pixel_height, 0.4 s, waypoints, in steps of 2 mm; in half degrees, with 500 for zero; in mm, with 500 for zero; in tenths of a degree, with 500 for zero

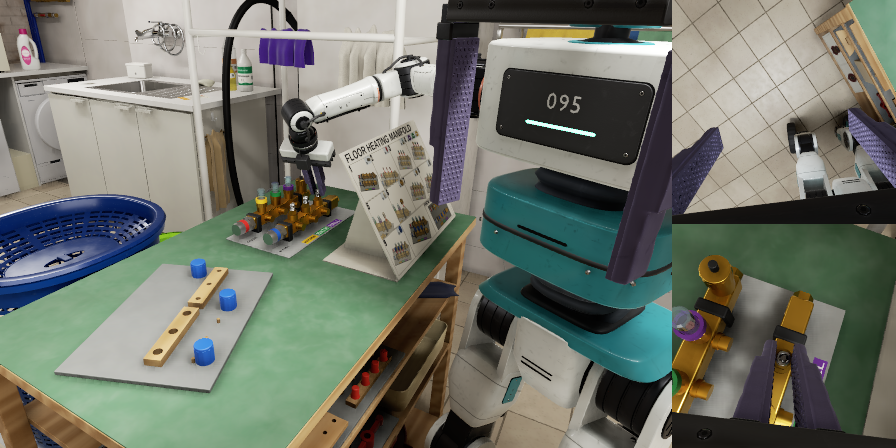R -46 434 1212, 16 87 47, 95 0 -32, 16. L 125 121 288, 0 100 0, -55 0 83, 128. Base. Camera 1328, 0 41 91, 100 -1 0

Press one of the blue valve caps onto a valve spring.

R317189447500500500526 L521215604 B500500500
